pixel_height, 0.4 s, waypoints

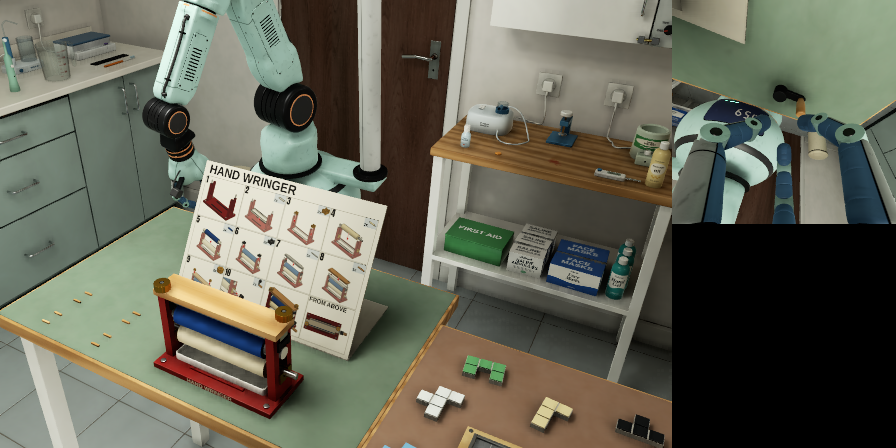R -309 699 1337, 16 93 32, -79 -7 60, 35, tips 0 -26 146, 22 13 146, -22 12 146. Base. Camera 816, 1 50 87, 100 -1 0

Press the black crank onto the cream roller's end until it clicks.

R209208084488489501501t500500500i500500500m500500500
